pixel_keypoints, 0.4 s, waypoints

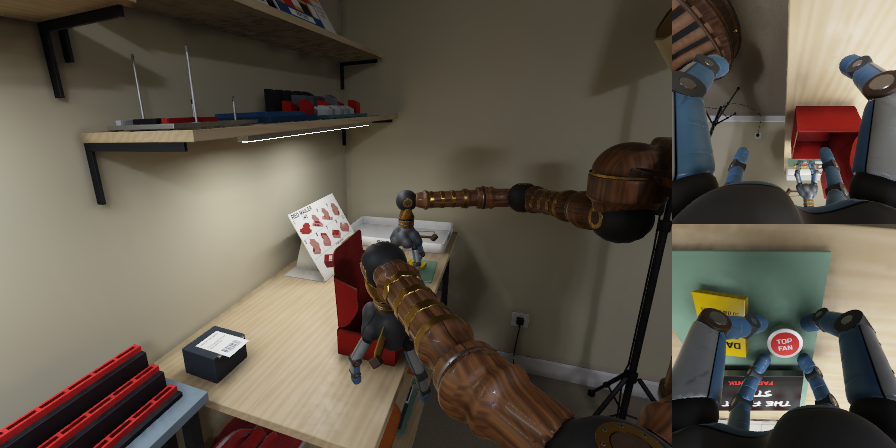R 279 182 1492, 4 96 29, -91 15 -39, 67, tips 0 -43 179, 43 0 179, 0 44 179, -44 0 179. L 136 293 827, 18 78 60, -90 38 -22, 184, tips 0 102 179, 102 0 179, 0 -101 179, -102 0 179. Base. Camera 1439, -4 -96 -29

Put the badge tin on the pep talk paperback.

R568525500575564498561569502t500510499i490500498m500490498r510500498 L555644500520725501597664499t500500500i500500500m500500500r500500500 B500500500
